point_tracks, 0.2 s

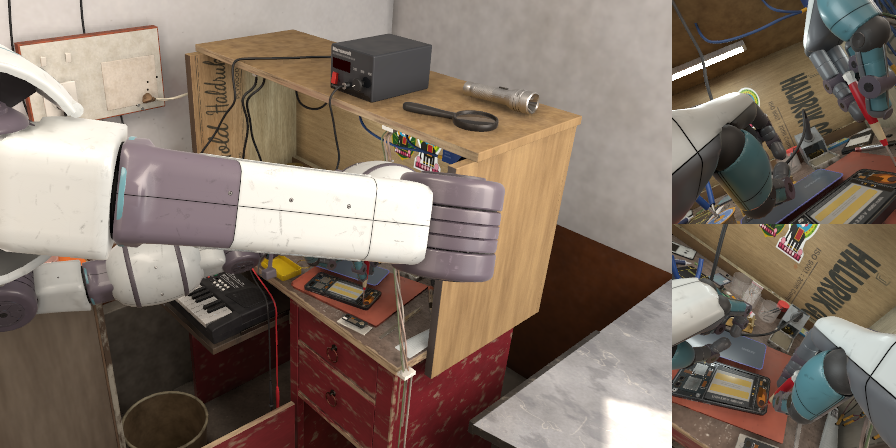R 64 94 1372, -3 84 54, 67 -38 63, 0, tips 22 44 153, 25 70 155, 9 56 79. L 22 64 1494, 69 46 56, -56 83 0, 0, tips 24 -45 133, 27 -72 135, 9 -54 93. Base. Camera 1592, 3 -88 -47
0: (369.3, 219.1, 1.308)
1: (363.0, 270.9, 1.366)
2: (369.3, 266.7, 1.379)
3: (0.022, 0.044, 0.153)
4: (0.025, 0.070, 0.155)
5: (0.009, 0.056, 0.079)
10: (306.7, 227.1, 1.427)
11: (342.6, 255.6, 1.494)
12: (347.6, 248.2, 1.494)
13: (0.024, -0.045, 0.133)
14: (0.027, -0.072, 0.135)
15: (0.009, -0.054, 0.093)
base: (0.000, 0.000, 0.000)

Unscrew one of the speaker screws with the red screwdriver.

0: (365.2, 218.5, 1.310)
1: (361.0, 269.8, 1.370)
2: (370.1, 267.7, 1.376)
3: (0.023, 0.057, 0.149)
4: (0.026, 0.056, 0.150)
10: (306.7, 226.8, 1.428)
11: (342.6, 255.4, 1.495)
12: (347.6, 247.9, 1.495)
14: (0.027, -0.072, 0.136)
15: (0.008, -0.054, 0.092)
